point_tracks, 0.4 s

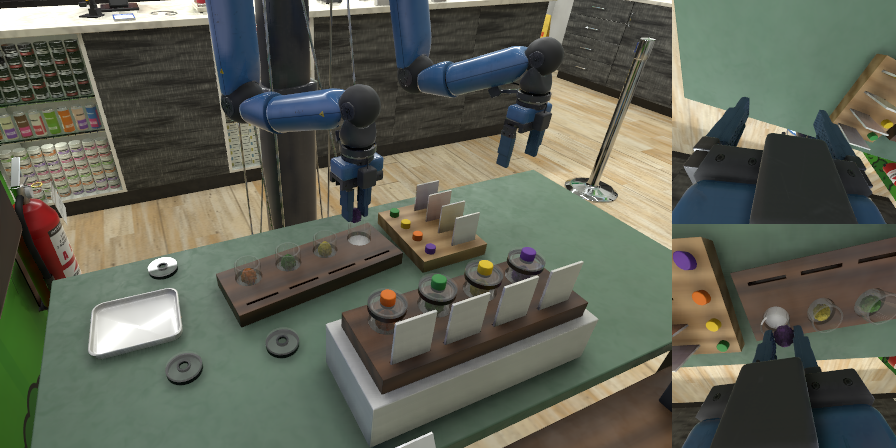R 39 -26 925, -1 83 56, -86 28 -43, 28. L 426 -161 1046, -1 82 57, -83 31 -47, 94. Base. Camera 1466, 1 -83 -56
0: (356.3, 157.6, 0.858)
1: (363.5, 207.3, 0.935)
2: (344.1, 213.4, 0.915)
10: (529.8, 104.5, 0.978)
11: (500.9, 160.5, 1.019)
12: (531.8, 148.8, 1.073)
base: (0.000, 0.000, 0.000)

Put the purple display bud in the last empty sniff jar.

0: (361.9, 168.7, 0.879)
1: (367.8, 216.6, 0.956)
2: (351.0, 222.1, 0.938)
10: (529.7, 104.5, 0.978)
11: (500.7, 160.4, 1.019)
12: (531.7, 148.8, 1.073)
